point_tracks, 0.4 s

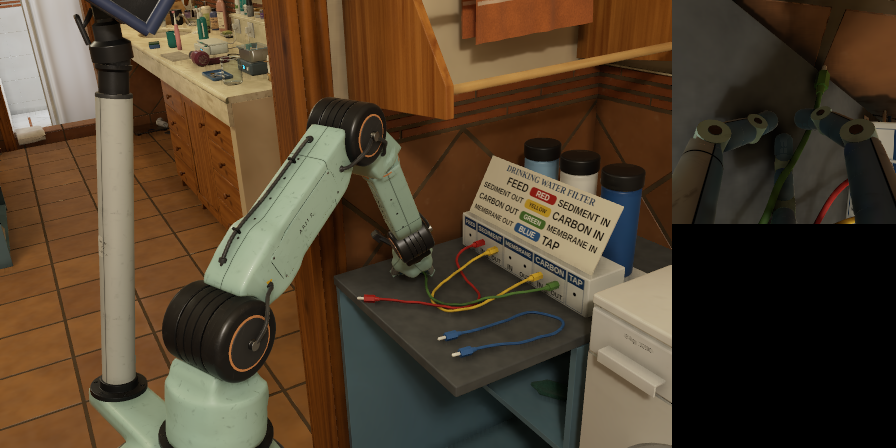R 182 99 1581, 13 27 95, 87 -50 3, 17, tips 0 -15 146, 17 10 146, -13 7 146. Base. Camera 1487, -7 -91 -41
0: (411.0, 253.3, 1.467)
1: (405.1, 268.8, 1.581)
2: (418.7, 260.9, 1.582)
3: (0.000, -0.015, 0.146)
4: (0.017, 0.010, 0.146)
5: (-0.013, 0.007, 0.146)
base: (0.000, 0.000, 0.000)

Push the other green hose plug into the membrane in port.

0: (411.0, 252.2, 1.472)
1: (404.9, 267.7, 1.586)
2: (418.4, 259.9, 1.587)
3: (0.000, -0.016, 0.147)
